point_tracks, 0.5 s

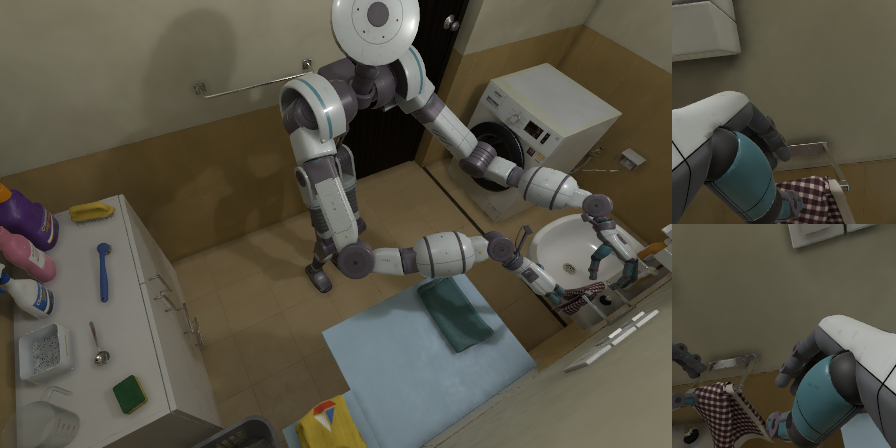R 710 204 1132, 72 32 62, 28 68 -67, 32, tips 21 32 153, 30 84 155, 6 85 155. L 905 188 1160, -22 92 32, -62 -39 68, 40, tips 21 -28 153, 30 -88 155, 6 -89 154. Base. Camera 2055, 6 -57 -82
0: (538.1, 277.1, 1.058)
1: (545.5, 278.8, 1.150)
2: (556.7, 291.6, 1.114)
3: (0.021, 0.032, 0.153)
4: (0.030, 0.084, 0.155)
5: (0.006, 0.085, 0.155)
10: (621.1, 246.7, 1.122)
11: (593.6, 274.4, 1.181)
12: (614.2, 283.2, 1.140)
13: (0.021, -0.028, 0.153)
14: (0.030, -0.088, 0.155)
15: (0.006, -0.089, 0.154)
base: (0.000, 0.000, 0.000)

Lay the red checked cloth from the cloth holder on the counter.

0: (538.1, 277.1, 1.058)
1: (545.5, 278.8, 1.150)
2: (556.8, 291.7, 1.114)
3: (0.021, 0.031, 0.154)
5: (0.006, 0.085, 0.154)
10: (618.6, 249.7, 1.130)
11: (591.4, 277.0, 1.189)
12: (611.9, 285.9, 1.148)
14: (0.030, -0.089, 0.155)
